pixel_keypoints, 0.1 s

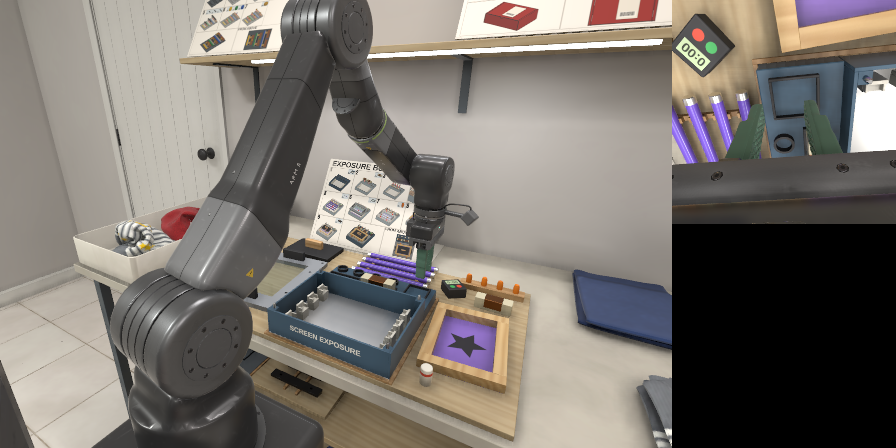R 203 104 829, -1 94 34, -51 29 -81, 36. Base. Camera 1286, 0 -94 -34

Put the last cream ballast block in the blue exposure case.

R617494491614560491607574491 B500500500
